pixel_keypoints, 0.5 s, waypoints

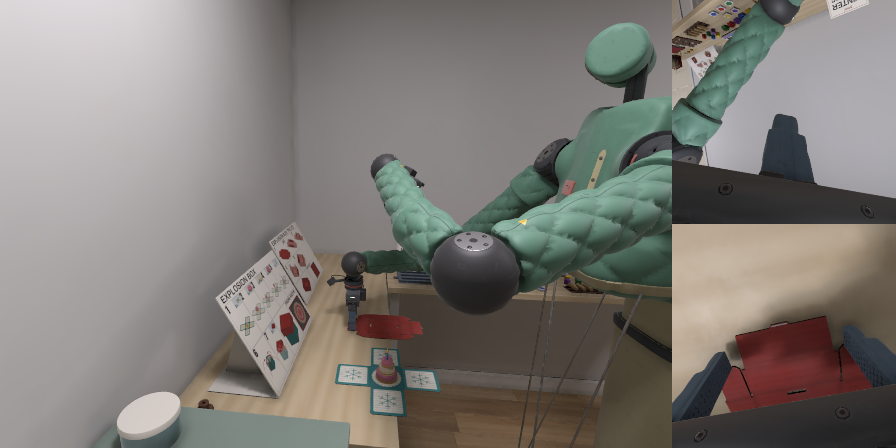R 63 343 1203, 0 98 21, 11 -21 97, 106. L 262 -111 1083, 59 19 79, -65 -48 60, 0. Base. Camera 1457, 0 -98 -20

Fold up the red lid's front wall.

R527569514536624495518613488 L564478480563461492570460497 B500500500
